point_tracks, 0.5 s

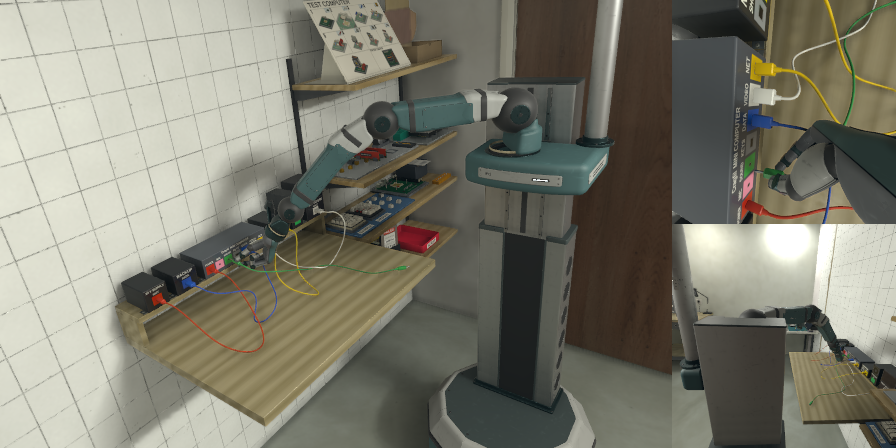R -289 114 1457, -92 39 -1, 30 73 61, 0, tips 15 35 125, 16 57 126, 7 45 63. Base. Camera 1589, -11 -91 -40
0: (276.1, 245.3, 1.459)
1: (238.0, 258.3, 1.451)
2: (240.8, 263.0, 1.463)
3: (0.015, 0.035, 0.125)
4: (0.016, 0.057, 0.126)
5: (0.007, 0.045, 0.063)
base: (0.000, 0.000, 0.000)

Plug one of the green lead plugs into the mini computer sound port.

0: (273.7, 240.6, 1.458)
1: (237.6, 258.1, 1.454)
2: (241.1, 262.3, 1.466)
3: (0.016, 0.043, 0.122)
4: (0.017, 0.049, 0.124)
5: (0.007, 0.045, 0.064)
